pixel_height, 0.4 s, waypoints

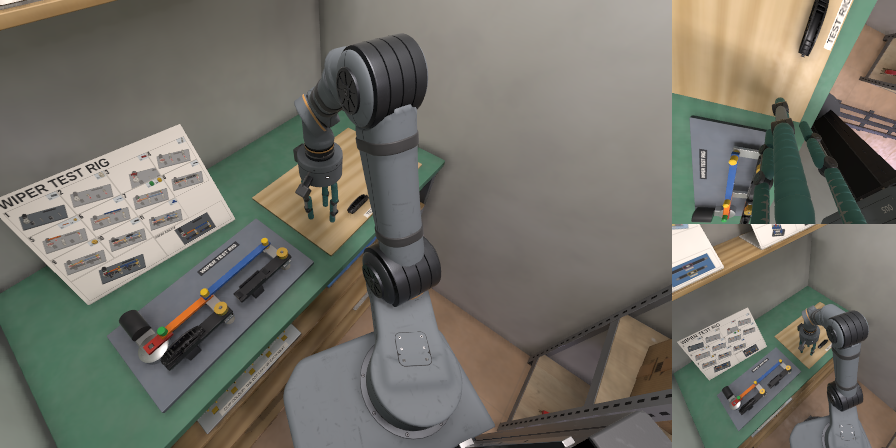R -35 622 522, 0 100 -1, 94 0 34, 52. Camera 732, 0 79 61, 100 0 0

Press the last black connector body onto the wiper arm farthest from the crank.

R354188092501500500500
